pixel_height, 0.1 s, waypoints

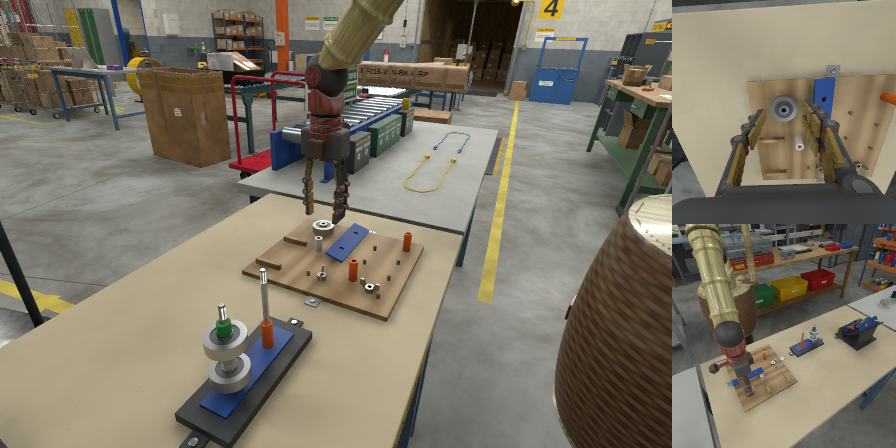R -17 338 738, 0 100 0, 90 0 -43, 60. Base. Camera 396, 1 45 89, 100 -3 0

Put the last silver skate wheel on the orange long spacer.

R323209055500500501500 B500500500
